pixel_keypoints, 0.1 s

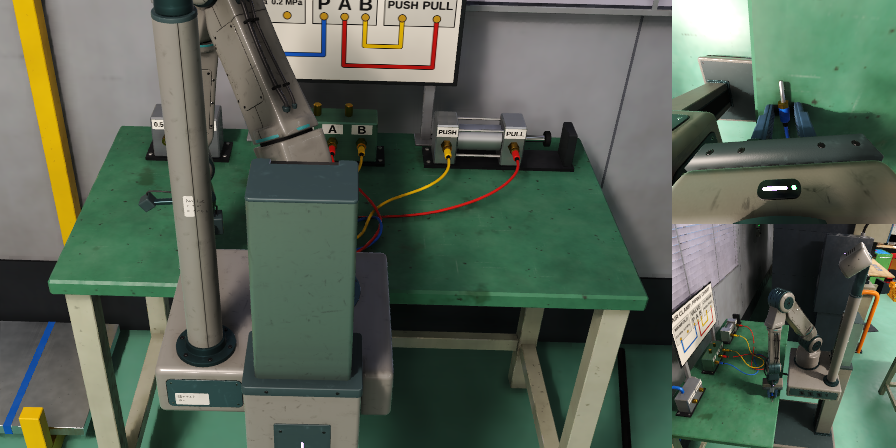R -252 76 1595, -1 81 58, -13 -58 81, 28. Base. Camera 1008, 2 -81 -58

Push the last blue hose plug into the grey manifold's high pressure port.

R361481500367564507366554493 B500500500
